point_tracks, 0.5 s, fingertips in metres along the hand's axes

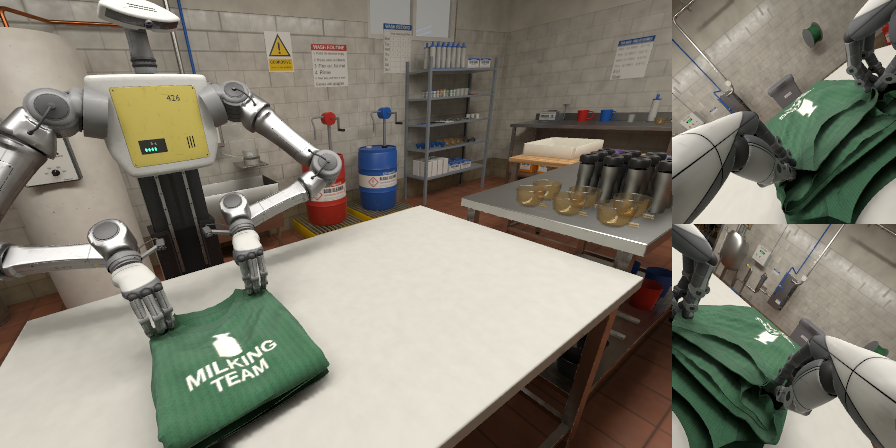R -369 216 640, 28 95 15, 65 -8 -76, 0, tips 19 49 132, 25 62 135, 7 61 134, -11 59 132. L -209 161 750, 21 97 9, -41 0 91, 0, tips 17 -42 136, 25 -54 136, 7 -54 137, -11 -51 131. Base. Camera 1308, -7 -93 -37
0: (141.4, 272.0, 0.623)
1: (161.6, 322.9, 0.648)
2: (163.6, 324.6, 0.633)
3 thumb: (0.019, 0.049, 0.132)
4 index: (0.025, 0.062, 0.135)
5 middle: (0.007, 0.061, 0.134)
6 ring: (-0.011, 0.059, 0.132)
10: (240.3, 240.8, 0.739)
11: (251.1, 286.4, 0.759)
12: (252.3, 287.9, 0.741)
13 thumb: (0.017, -0.042, 0.136)
14 index: (0.025, -0.054, 0.136)
15 middle: (0.007, -0.054, 0.137)
16 ring: (-0.011, -0.051, 0.131)
base: (0.000, 0.000, 0.000)

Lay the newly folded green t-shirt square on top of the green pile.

0: (138.1, 269.4, 0.636)
1: (159.1, 320.6, 0.652)
2: (160.7, 321.3, 0.637)
3 thumb: (0.018, 0.057, 0.128)
4 index: (0.024, 0.055, 0.132)
5 middle: (0.007, 0.060, 0.133)
10: (239.4, 238.2, 0.758)
11: (250.4, 283.7, 0.768)
12: (251.4, 284.5, 0.749)
13 thumb: (0.020, -0.065, 0.127)
14 index: (0.022, -0.042, 0.131)
15 middle: (0.006, -0.046, 0.133)
